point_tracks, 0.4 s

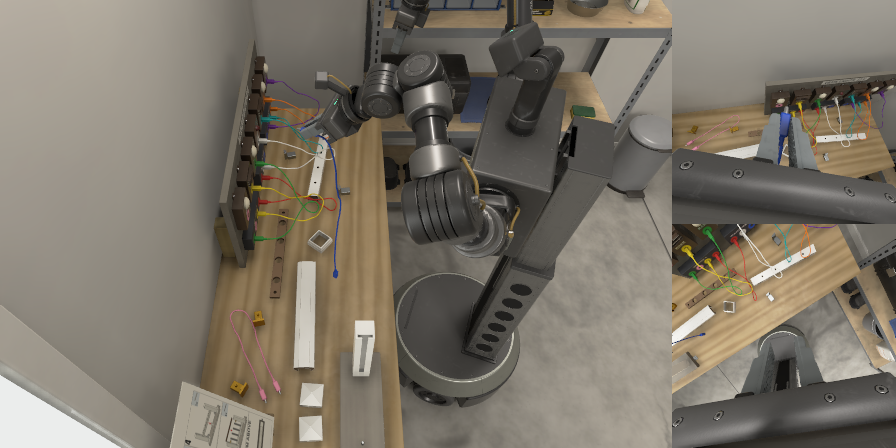R 160 -464 1263, -19 51 84, 35 -76 55, 26. L -56 -196 1017, -67 19 72, 37 -75 54, 12. Base. Camera 2101, 0 -59 -81
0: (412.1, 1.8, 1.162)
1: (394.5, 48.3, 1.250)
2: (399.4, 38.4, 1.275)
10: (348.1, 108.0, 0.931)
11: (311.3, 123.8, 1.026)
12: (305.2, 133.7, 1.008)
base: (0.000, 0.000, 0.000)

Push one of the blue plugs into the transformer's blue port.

10: (361.6, 99.9, 0.951)
11: (323.7, 119.5, 1.042)
12: (320.2, 125.7, 1.031)
